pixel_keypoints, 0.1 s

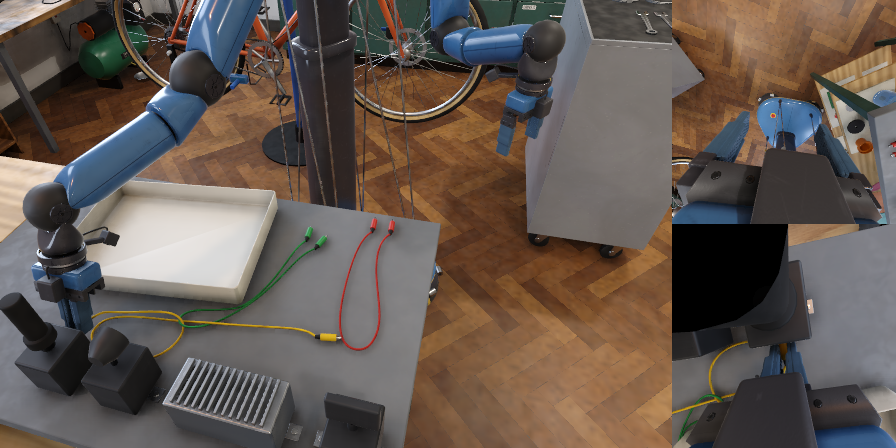R -445 175 806, -5 90 43, -96 -16 22, 11. L 409 -188 1044, 4 73 68, -79 44 -43, 94. Base. Camera 1573, -4 -73 -68

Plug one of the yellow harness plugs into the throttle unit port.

R232558501257650499234642504 L692300501663388501695360501 B500500500
